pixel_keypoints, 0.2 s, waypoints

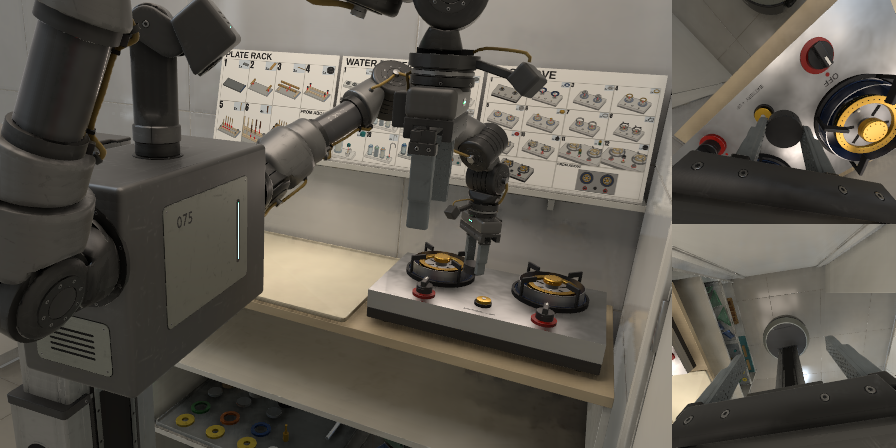R 100 -23 597, -5 95 30, -33 27 -90, 110. L 319 94 1290, -6 95 30, -21 -31 93, 45. Base. Camera 631, 5 -95 -30

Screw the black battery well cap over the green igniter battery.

R604294500602447500579489501 L654502484641569481653584487 B500500500
